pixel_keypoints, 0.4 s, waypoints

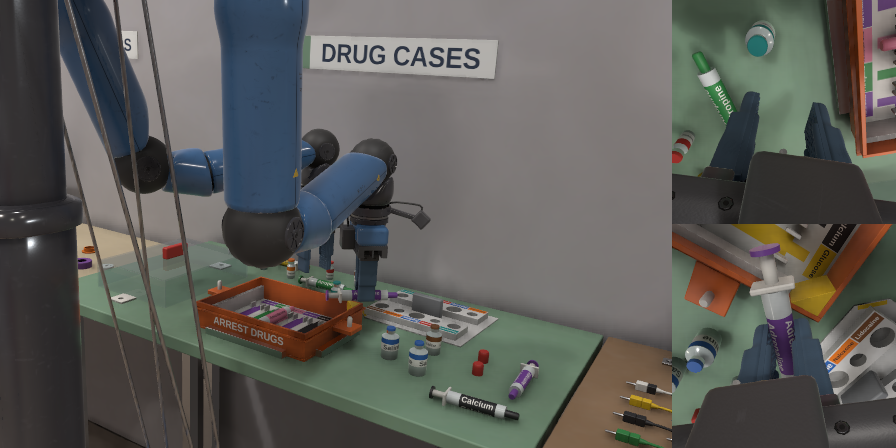R 49 115 1116, -5 97 24, -14 -24 96, 17. L -42 77 1272, -5 97 23, -83 9 -55, 38. Base. Camera 449, 5 -97 -23

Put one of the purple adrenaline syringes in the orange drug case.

R473499510476603517464597503 L490463531479554525497545535 B500500500
